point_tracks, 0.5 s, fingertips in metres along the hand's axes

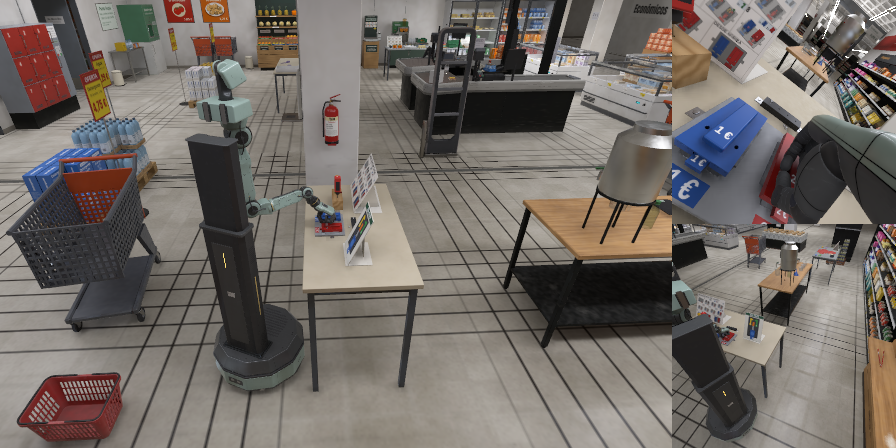R -53 0 2365, 0 85 52, 100 -2 2, 0, tips 22 42 129, 25 63 131, 8 53 80, -13 50 71. Base. Camera 2133, 0 -85 -52
0: (326.2, 206.1, 2.303)
1: (324.9, 223.0, 2.365)
2: (328.1, 222.9, 2.365)
3 thumb: (0.022, 0.042, 0.129)
4 index: (0.025, 0.063, 0.131)
5 middle: (0.008, 0.053, 0.080)
6 ring: (-0.013, 0.050, 0.071)
base: (0.000, 0.000, 0.000)

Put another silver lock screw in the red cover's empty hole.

0: (326.3, 206.1, 2.303)
1: (324.2, 223.0, 2.365)
2: (328.9, 223.0, 2.366)
3 thumb: (0.022, 0.033, 0.130)
4 index: (0.024, 0.073, 0.131)
5 middle: (0.008, 0.053, 0.084)
6 ring: (-0.013, 0.049, 0.075)
